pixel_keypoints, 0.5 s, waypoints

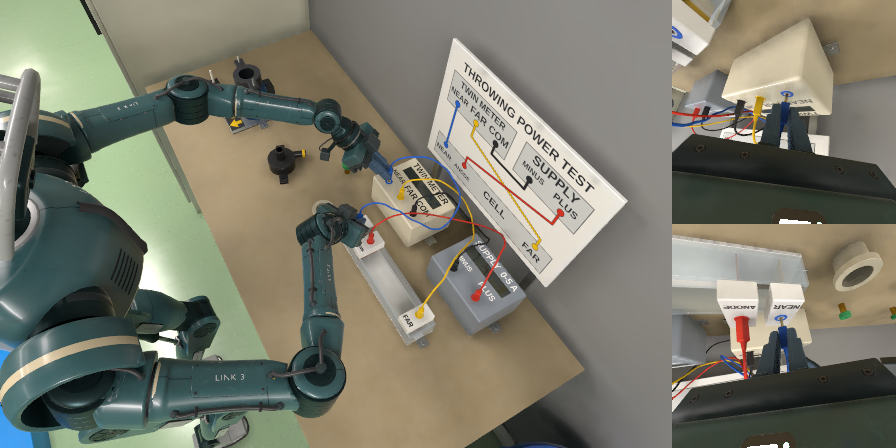R 51 -9 1084, 44 -13 89, -80 -51 32, 11. L 124 -128 1131, 68 54 49, 29 -82 50, 11. Base. Camera 1031, -1 -52 -85

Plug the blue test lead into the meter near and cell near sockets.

R498508514524502515516496511 L517382512549423510547431515 B500500500
